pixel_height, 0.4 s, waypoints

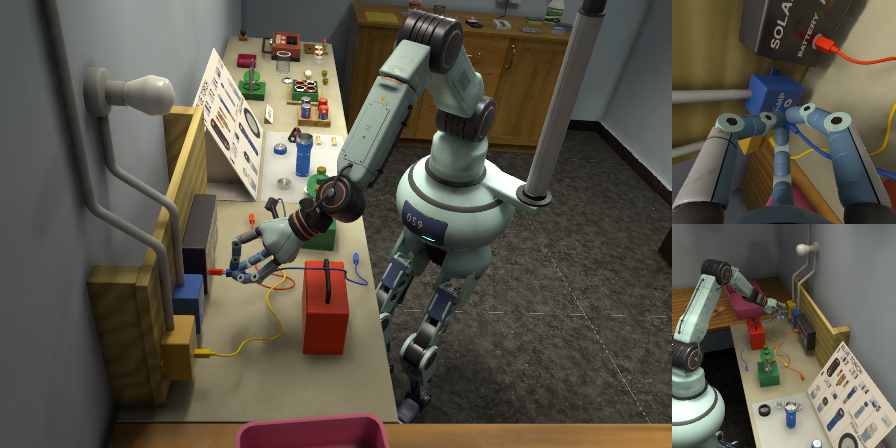R -124 708 803, -75 65 -10, 66 74 -11, 5, tips 0 -6 141, 11 4 143, -12 4 144. Base. Camera 874, 6 59 81, 100 -10 0

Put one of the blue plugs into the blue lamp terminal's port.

R227298110499510498499t500503499i478494487m527495482 B500500500
